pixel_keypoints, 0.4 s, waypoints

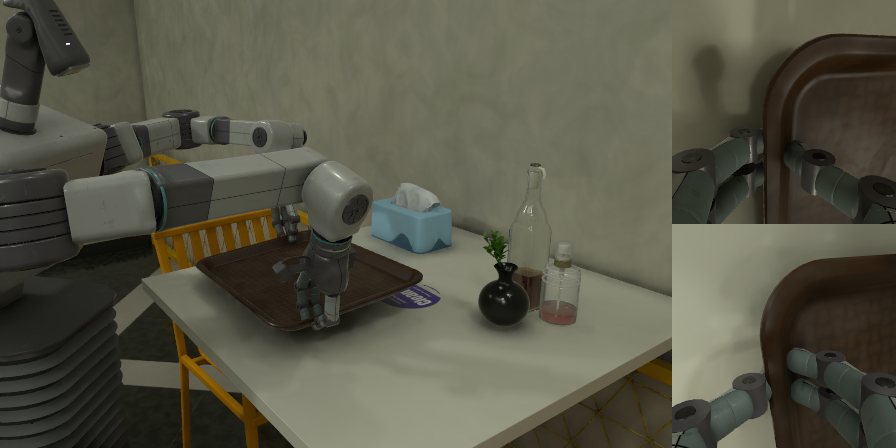R -33 152 937, -16 81 57, -47 -57 67, 0, tips 0 -7 144, 12 9 145, -12 11 145. L -103 31 1336, 20 98 -2, 45 -11 -88, 0, tips 0 8 144, 12 -7 146, -12 -7 146. Camera 476, -2 -96 -29

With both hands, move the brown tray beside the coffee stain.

R486531594479616588474607584t500516491i500488495m500486494 L432435557443507558439508558t500482490i500516491m500514493
